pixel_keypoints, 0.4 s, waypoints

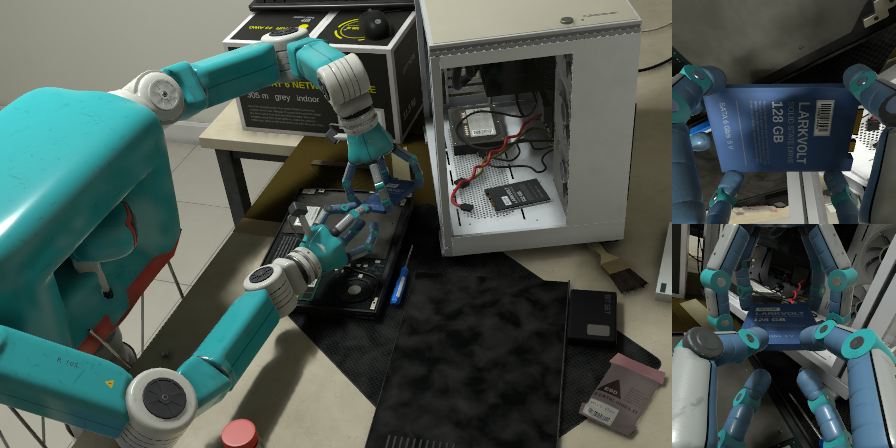R 44 -10 1415, 68 -55 48, 70 67 -24, 33, tips 0 -23 123, 23 0 123, 0 23 123, -23 0 124. L 89 -56 1449, 36 83 42, 3 -46 89, 99, tips 0 58 124, 56 0 123, 0 -54 123, -54 0 123. Camera 936, -14 -79 -59

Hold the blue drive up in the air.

R488534512530464510545485513t500505498i493500497m500493498r507500497 L526359500549431495551470504t500492501i484497500m502515500r512497500
